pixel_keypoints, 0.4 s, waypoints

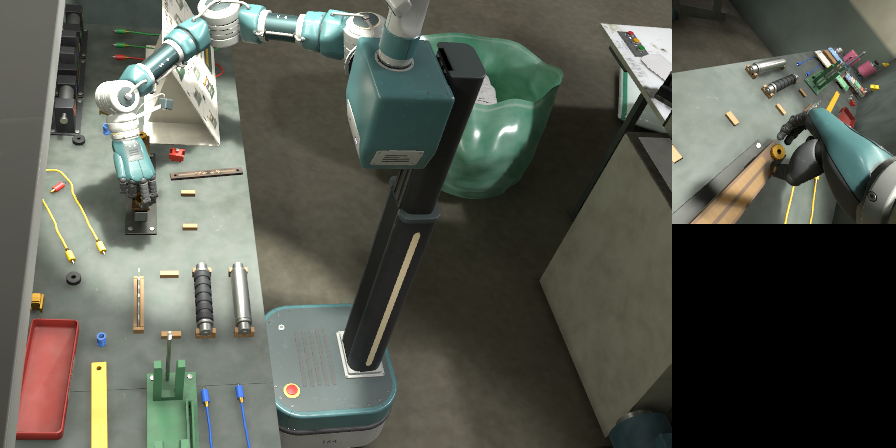R -429 -65 1752, -18 67 72, 49 70 -53, 34, tips 15 22 124, 24 71 125, 7 71 126, -10 40 65, -21 39 58. Base. Camera 1389, 18 -68 -72

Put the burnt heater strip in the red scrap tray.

R306387494301434495312462493t501500500i500500500m500500500r500500501l500500501 B500500500
